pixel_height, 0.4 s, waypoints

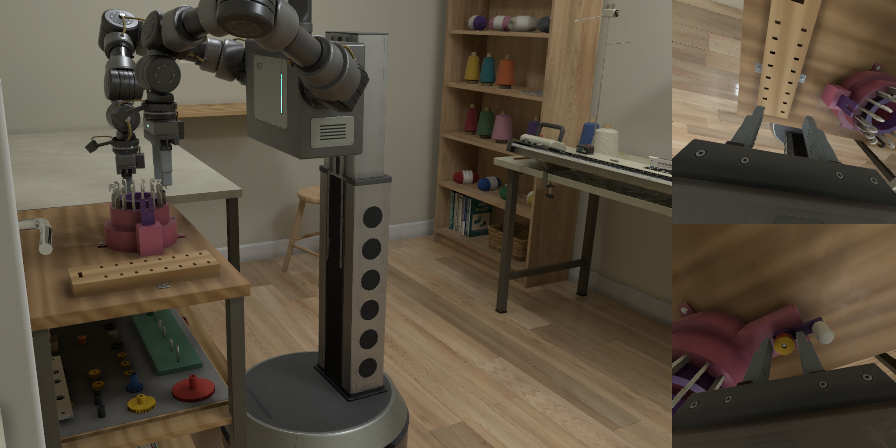R -531 454 1727, 0 100 0, -26 0 97, 34. L -353 319 1386, 0 100 0, -45 0 90, 55. Base. Camera 531, 0 29 96, 100 -2 0

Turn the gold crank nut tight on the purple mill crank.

R128196078500389500500 L162175212 B500500500
